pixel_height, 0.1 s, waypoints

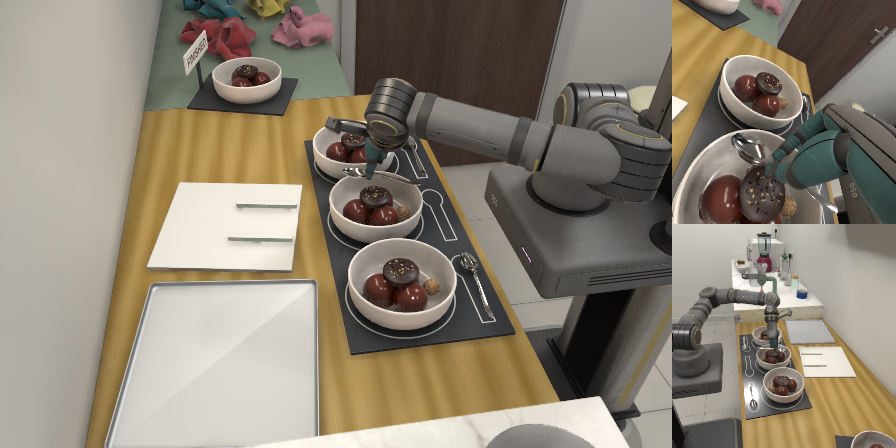R 61 593 853, -19 98 4, 29 2 96, 0, tips 13 32 104, 13 48 105, 5 37 60. Base. Camera 697, 0 64 77, 100 0 0

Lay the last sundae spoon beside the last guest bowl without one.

R389167105500532500501t500500500i500499499m500500501 B500499500
